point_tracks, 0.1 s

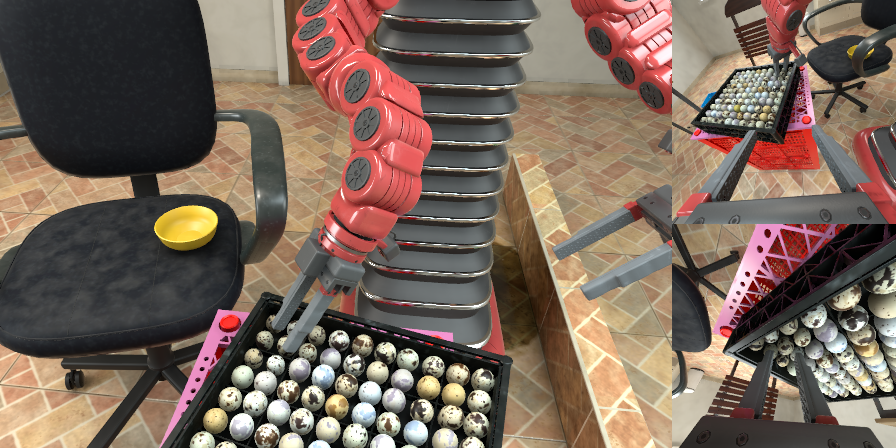R -64 140 669, -50 81 32, 43 55 -72, 30. L 290 53 615, -81 51 28, 3 -43 90, 80. Camera 1278, 0 -79 -61
0: (331.9, 258.3, 0.631)
1: (279.0, 317.4, 0.687)
2: (293.0, 344.3, 0.651)
10: (676.9, 215.6, 0.582)
11: (561.7, 247.2, 0.660)
12: (594.6, 290.2, 0.570)

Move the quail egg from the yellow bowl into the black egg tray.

0: (331.8, 240.7, 0.614)
1: (277.7, 302.8, 0.670)
2: (292.0, 329.6, 0.634)
10: (676.8, 215.5, 0.582)
11: (561.7, 247.2, 0.660)
12: (594.6, 290.2, 0.570)
